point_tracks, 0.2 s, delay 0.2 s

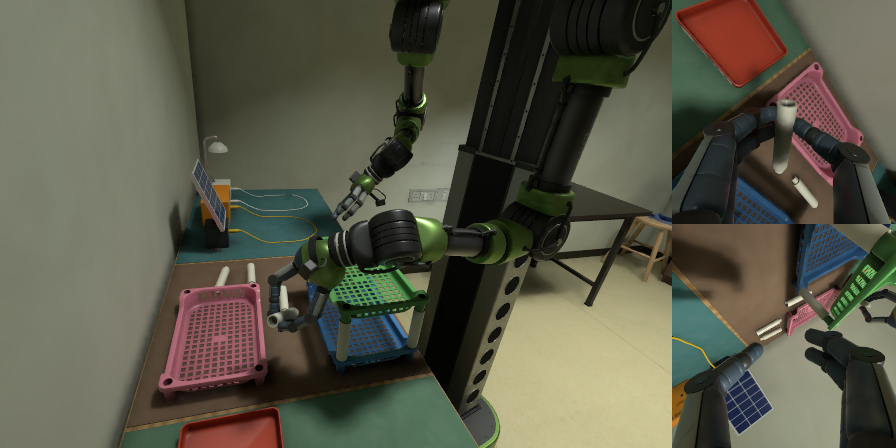R 10 -27 954, -60 73 -31, 36 -10 -93, 45, tips 0 -32 145, 12 31 147, -12 31 147. L -93 158 576, -59 80 12, -75 -60 26, 14, tips 0 17 144, 12 -14 146, -12 -15 146. Base. Camera 538, 7 -90 -42
0: (363.0, 183.9, 0.992)
1: (334.5, 214.8, 0.985)
2: (343.0, 211.9, 0.924)
3: (0.000, -0.032, 0.145)
4: (0.012, 0.031, 0.147)
5: (-0.012, 0.031, 0.147)
10: (321.9, 260.4, 0.562)
11: (273.6, 308.6, 0.580)
12: (287.7, 322.0, 0.571)
13: (0.000, 0.017, 0.144)
14: (0.012, -0.014, 0.146)
15: (-0.012, -0.015, 0.146)
base: (0.000, 0.000, 0.000)

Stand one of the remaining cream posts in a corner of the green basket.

0: (363.0, 183.9, 0.992)
1: (334.4, 214.8, 0.985)
2: (343.0, 211.9, 0.924)
10: (346.2, 244.1, 0.563)
11: (287.2, 286.0, 0.559)
12: (293.8, 295.3, 0.550)
13: (0.000, -0.006, 0.133)
14: (0.012, 0.005, 0.138)
15: (-0.012, 0.004, 0.137)
